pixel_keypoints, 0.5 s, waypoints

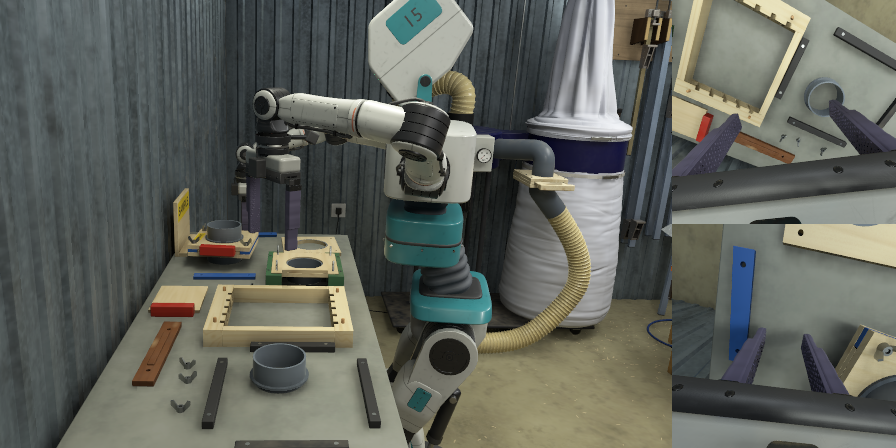R -299 22 1986, -4 96 27, 17 27 -95, 52. L -129 22 1208, -4 96 27, 61 24 -75, 128. Base. Camera 608, 4 -96 -27

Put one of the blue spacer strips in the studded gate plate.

R410457522410504521410513522 L436427500 B500500500
